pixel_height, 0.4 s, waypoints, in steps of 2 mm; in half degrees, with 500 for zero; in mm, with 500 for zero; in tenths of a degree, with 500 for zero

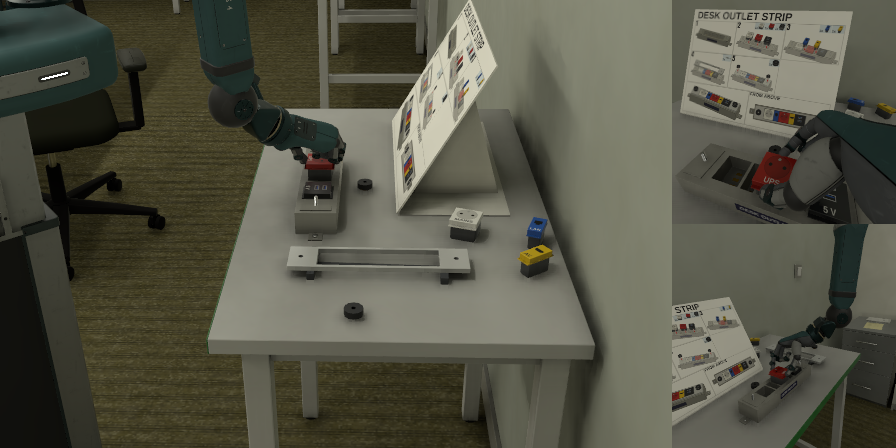R -37 611 1347, 6 79 61, 100 -1 -9, 26, tips 15 18 124, 15 74 125, 6 45 65. Base. Camera 1536, -1 48 88, 100 2 0

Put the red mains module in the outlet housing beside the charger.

R320165455500500500485t500507499i500493499m500500499 B500500500
